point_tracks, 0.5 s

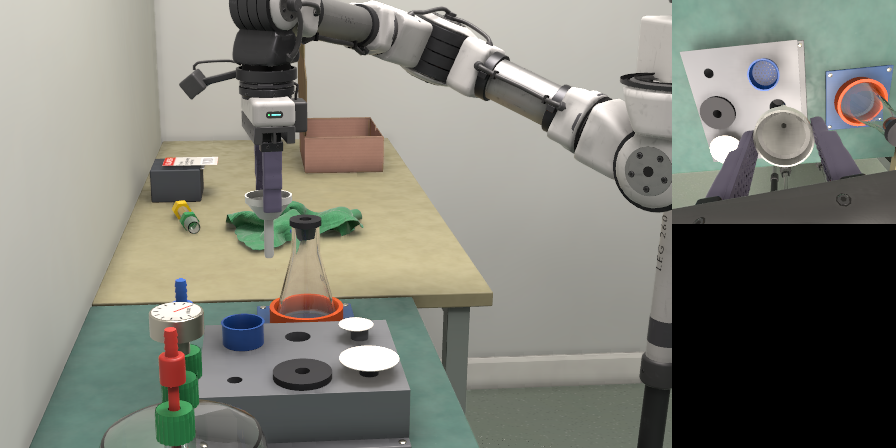R -80 -34 1137, -1 96 29, -22 -28 94, 50. Camera 1310, 0 -96 -29
0: (265.8, 93.7, 1.103)
1: (272.0, 202.1, 1.105)
2: (263.1, 187.2, 1.170)

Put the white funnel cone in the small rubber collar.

0: (293.9, 61.7, 1.209)
1: (299.4, 160.1, 1.214)
2: (290.7, 149.5, 1.274)
